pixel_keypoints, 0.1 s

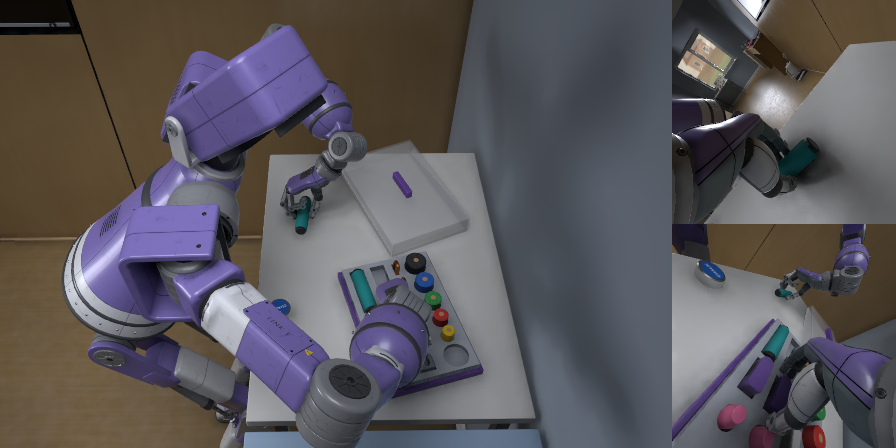R 125 194 1280, 25 59 77, -28 -72 64, 63, tips 15 8 125, 24 87 125, 6 85 126, -10 40 65. L -81 -28 1516, -3 83 56, 99 8 -7, 25, tips 15 -27 124, 23 -67 126, 6 -67 126, -10 -41 64. Base. Camera 1141, 0 -66 -75

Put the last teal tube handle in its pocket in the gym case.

R547586488565654490551608487t500501500i501499500m500501500r500500501 L467411487473477488461475487t501488497i499506498m500506498r500500497 B500500500
